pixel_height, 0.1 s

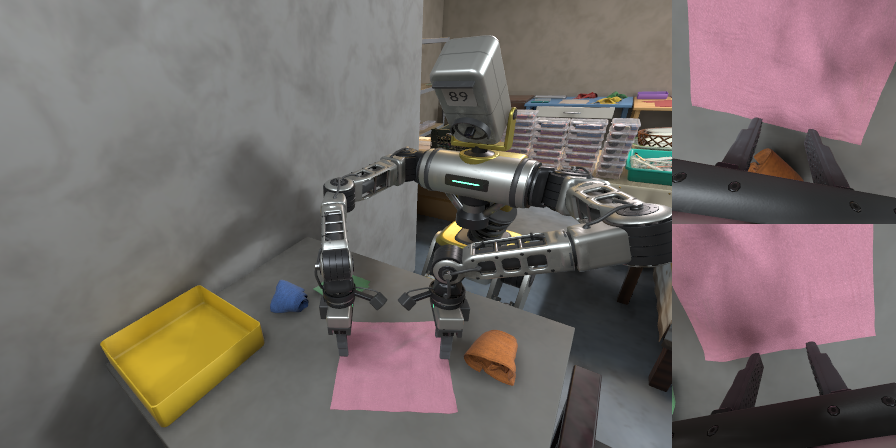R -29 577 543, 1 100 0, -11 0 -99, 50. L 187 582 524, 0 100 0, 11 0 99, 50. Base. Camera 637, -4 45 89, 100 8 0

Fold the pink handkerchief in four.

R344346039500500500500 L441347037500500500500 B500500500
